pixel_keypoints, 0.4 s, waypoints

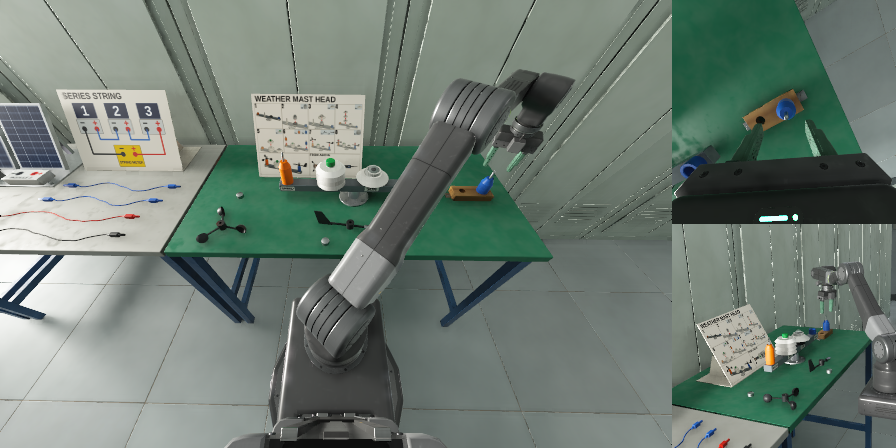R 536 -196 739, 4 57 82, 90 33 -27, 60. Base. Head 0 50. Camera 588, 0 -64 -77

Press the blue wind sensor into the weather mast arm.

R685362501649405501676416501 B500500500
